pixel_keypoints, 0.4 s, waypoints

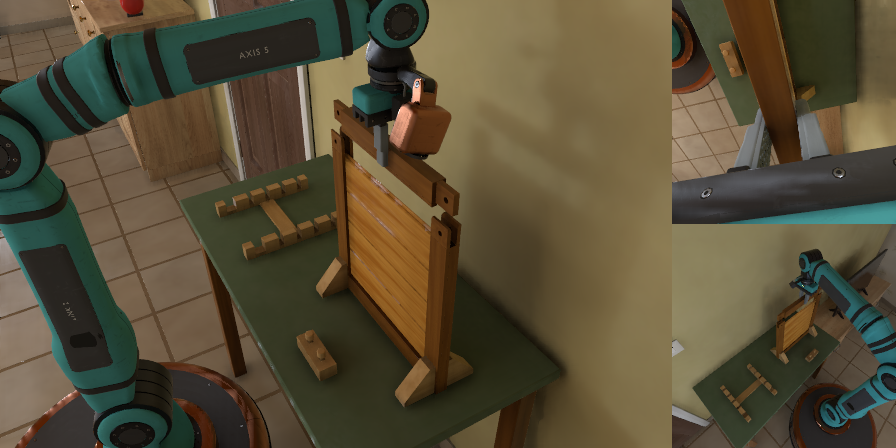R 89 -110 936, 6 80 60, 89 -32 34, 24. Base. Camera 1585, -5 -80 -60

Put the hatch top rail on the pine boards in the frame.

R555304512549410515560405506
